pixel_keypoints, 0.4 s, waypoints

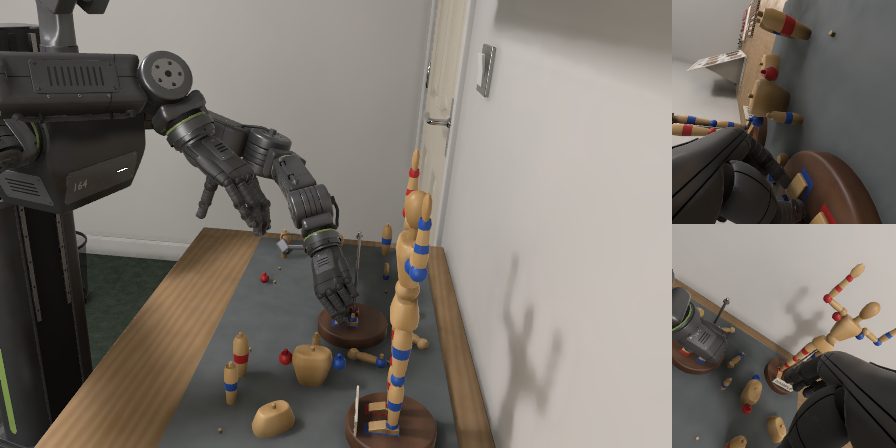R -145 -8 783, -6 92 38, 94 18 -29, 81, tips 13 -10 103, 18 89 104, 3 90 105, -11 90 102, -24 88 86. L 15 157 937, 46 84 28, 9 -36 93, 5, tips 13 -27 104, 13 -53 105, 6 -38 52, -8 -36 47, -18 -35 43. Base. Camera 538, 6 -92 -38

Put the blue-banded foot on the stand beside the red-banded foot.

R396365500 L475543496508625499507638493t500504500i500496500m500500500r500500500l500500500 B500500500
